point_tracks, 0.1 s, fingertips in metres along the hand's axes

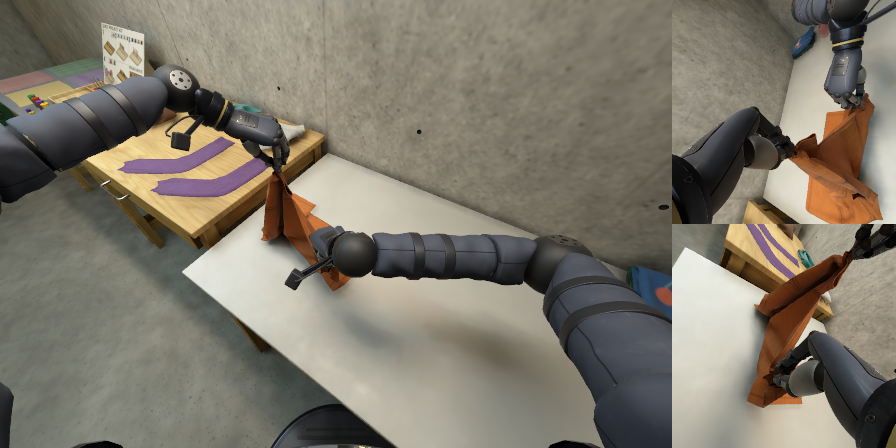R -26 89 624, 3 56 82, -47 -72 51, 0, tips 15 37 125, 21 52 126, 6 51 125, -13 47 122, -27 49 109. L -133 -131 588, 17 48 86, -98 9 15, 0, tips 13 -43 124, 22 -50 125, 5 -49 126, -13 -47 121, -28 -49 109. Base. Head 0 49. Camera 646, 0 -66 -75
0: (320.1, 233.4, 0.525)
1: (326.0, 263.3, 0.619)
2: (322.2, 256.7, 0.629)
3 thumb: (0.015, 0.037, 0.125)
4 index: (0.021, 0.052, 0.126)
5 middle: (0.006, 0.051, 0.125)
6 ring: (-0.013, 0.047, 0.122)
7 little: (-0.027, 0.049, 0.109)
10: (252.0, 121.4, 0.485)
11: (271.7, 165.4, 0.589)
12: (280.1, 164.3, 0.586)
13 thumb: (0.013, -0.043, 0.124)
14 index: (0.022, -0.050, 0.125)
15 middle: (0.005, -0.049, 0.126)
16 ring: (-0.013, -0.047, 0.121)
17 little: (-0.028, -0.049, 0.109)
base: (0.000, 0.000, 0.000)
head: (-0.001, 0.850)

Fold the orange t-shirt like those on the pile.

0: (322.9, 233.5, 0.519)
1: (328.4, 263.7, 0.613)
2: (324.4, 257.1, 0.623)
3 thumb: (0.021, 0.076, 0.104)
4 index: (0.019, 0.028, 0.115)
5 middle: (0.005, 0.040, 0.119)
7 little: (-0.028, 0.049, 0.109)
10: (251.3, 121.2, 0.482)
11: (271.2, 165.5, 0.586)
12: (279.6, 164.4, 0.583)
13 thumb: (0.020, -0.079, 0.103)
14 index: (0.018, -0.028, 0.115)
15 middle: (0.005, -0.036, 0.120)
